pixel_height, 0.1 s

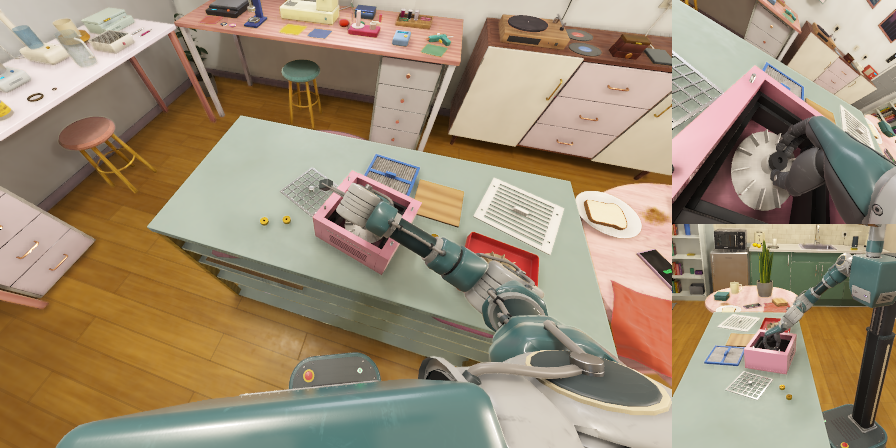R 92 598 392, -2 100 1, 60 0 80, 26, tips 15 25 125, 24 66 125, 6 65 125, -10 43 58, -21 41 52. Base. Head -5 58. Camera 666, 0 85 53, 100 0 0

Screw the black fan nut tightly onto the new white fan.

R367217068500500500506t500497500i500504500m500504500r500500500l500500500 B500500500 E501499
